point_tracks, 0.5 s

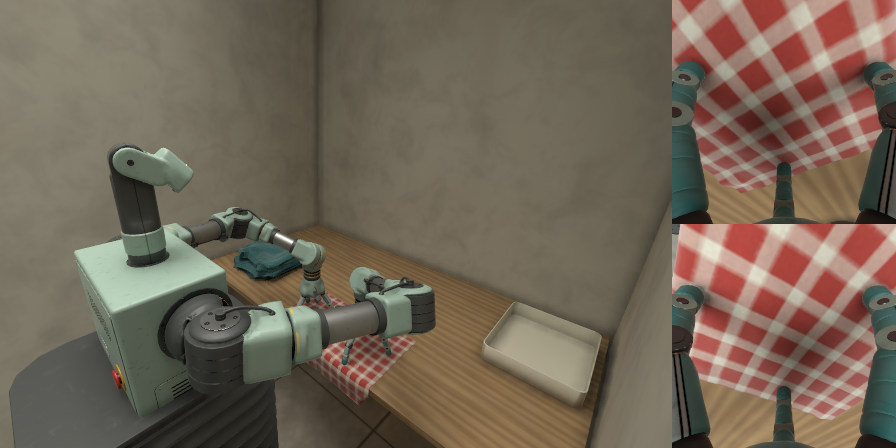R 83 389 998, -2 93 36, 69 -25 68, 142, tips 0 -83 146, 71 41 147, -71 41 147. L -87 326 1157, -2 93 36, -69 25 -68, 142, tips 0 82 146, 71 -41 147, -71 -41 147. Base. Camera 1531, 2 -93 -36
0: (363.0, 314.0, 0.955)
1: (344.2, 359.3, 0.943)
2: (376.4, 332.9, 1.053)
3: (0.000, -0.083, 0.146)
4: (0.071, 0.041, 0.147)
5: (-0.071, 0.041, 0.147)
10: (311.2, 283.2, 1.114)
11: (294.4, 321.5, 1.102)
12: (327.1, 302.2, 1.212)
13: (0.000, 0.082, 0.146)
14: (0.071, -0.041, 0.147)
15: (-0.071, -0.041, 0.147)
base: (0.000, 0.000, 0.000)

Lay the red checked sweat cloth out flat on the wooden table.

0: (363.1, 314.4, 0.956)
1: (344.3, 359.6, 0.943)
2: (376.4, 333.4, 1.054)
3: (0.000, -0.082, 0.147)
4: (0.070, 0.041, 0.147)
5: (-0.070, 0.039, 0.147)
10: (311.3, 283.5, 1.115)
11: (294.4, 321.7, 1.102)
12: (327.0, 302.5, 1.212)
14: (0.071, -0.040, 0.147)
15: (-0.071, -0.040, 0.147)
